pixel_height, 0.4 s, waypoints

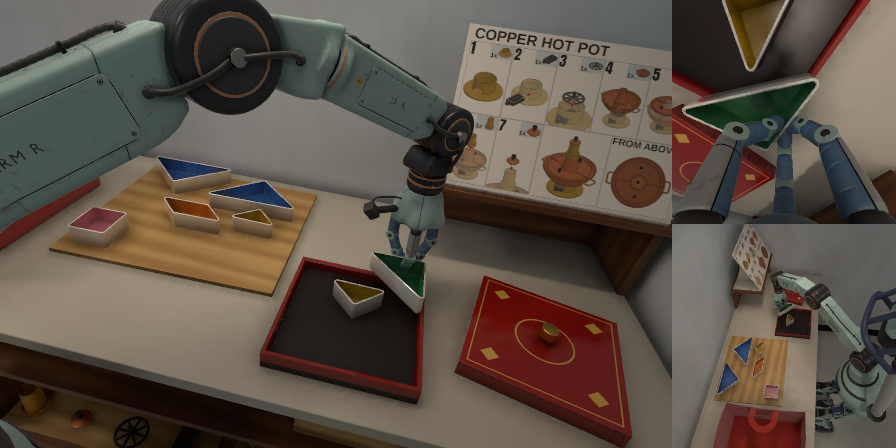R 175 448 576, 0 100 -2, 18 2 98, 0, tips 0 -8 146, 4 5 146, -6 5 145. Base. Camera 528, 6 55 83, 99 -10 0

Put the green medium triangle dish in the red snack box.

R402274046500500500542t500530477i467478463m533480466 B500500500
